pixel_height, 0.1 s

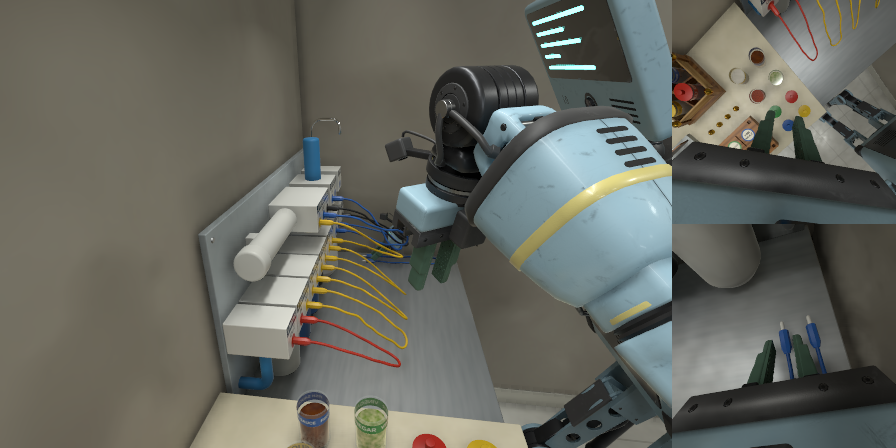R 130 659 1285, -68 73 8, 12 0 99, 25. L 108 236 403, -11 97 23, 90 0 44, 26. Base. Camera 693, -1 38 93, 100 3 0

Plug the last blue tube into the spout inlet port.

R371257020501498501500 L429273458 B500500500
